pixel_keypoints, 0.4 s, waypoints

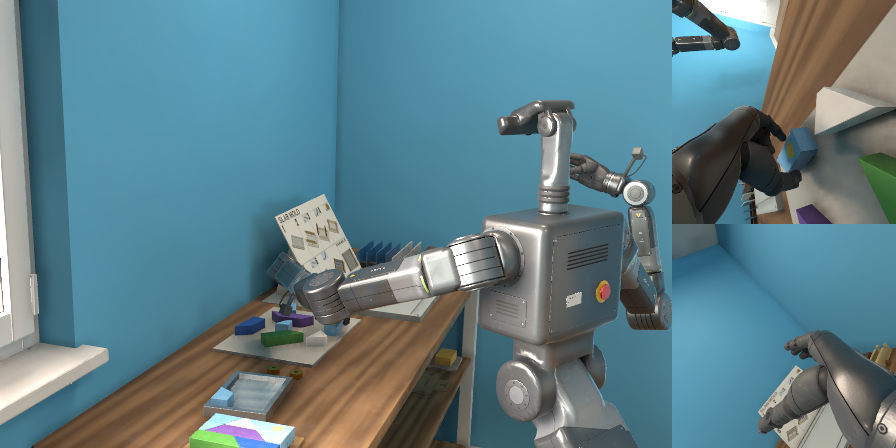R 590 -163 2112, -99 -10 -2, 3 -48 88, 96, tips 15 -12 123, 21 106 124, 4 106 125, -13 107 122, -28 104 102. L -6 257 2099, 11 63 77, -98 -6 19, 30, tips 16 -16 124, 15 -78 125, 6 -43 74, -10 -40 66, -21 -39 60. Base. Camera 736, 2 -98 -21

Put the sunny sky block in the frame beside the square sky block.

R762415500723422500714395500 L491605500490642500505645501t500495500i500505500m500500500r500500500l500500500 B500500500
